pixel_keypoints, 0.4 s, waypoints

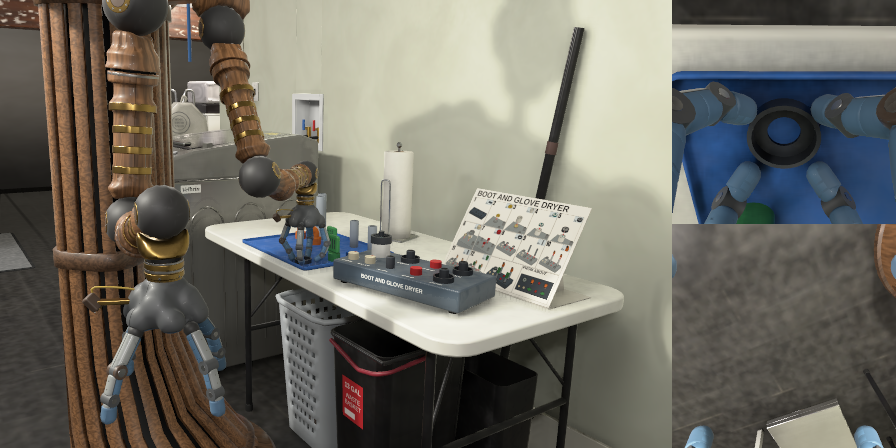R -268 258 974, -2 98 20, 58 -16 80, 195, tips 0 -110 179, 109 0 179, 0 109 179, -109 0 179. L -105 110 2041, -2 98 20, -98 -6 18, 64, tips 0 42 179, 42 0 178, 0 -41 179, -41 0 179. Base. Camera 547, 2 -98 -20

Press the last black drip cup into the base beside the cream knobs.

R331632500276778499381703501 L467495499456546498477548500t500496500i497500500m500503500r503500500 B500500500
